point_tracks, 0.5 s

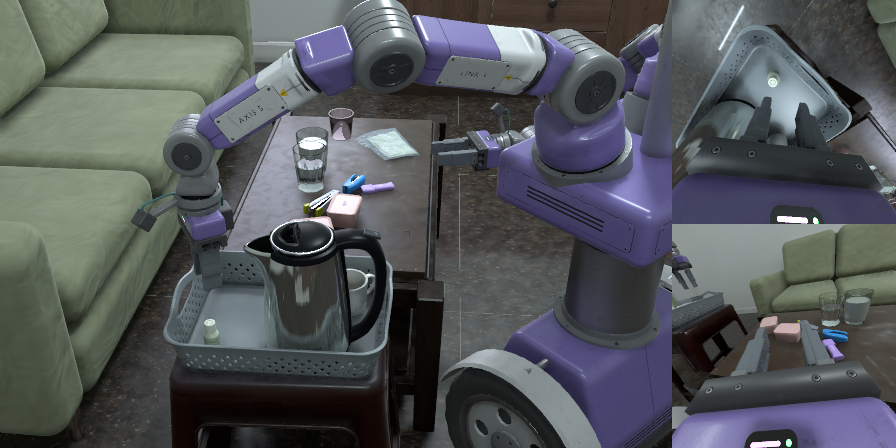R 229 -156 1730, -99 10 -12, -16 -52 84, 44. L -200 77 1221, 1 84 54, -43 -48 77, 36. Camera 922, -2 -85 -53
0: (491.2, 147.4, 1.745)
1: (442.9, 158.9, 1.703)
2: (435.0, 146.1, 1.757)
10: (198.4, 206.6, 1.156)
11: (201.4, 263.1, 1.242)
12: (212.2, 282.1, 1.200)

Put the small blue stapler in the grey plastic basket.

0: (491.0, 147.6, 1.745)
1: (442.7, 159.2, 1.703)
2: (434.8, 146.3, 1.758)
10: (215.8, 155.0, 1.268)
11: (214.3, 207.3, 1.358)
12: (229.3, 223.2, 1.321)
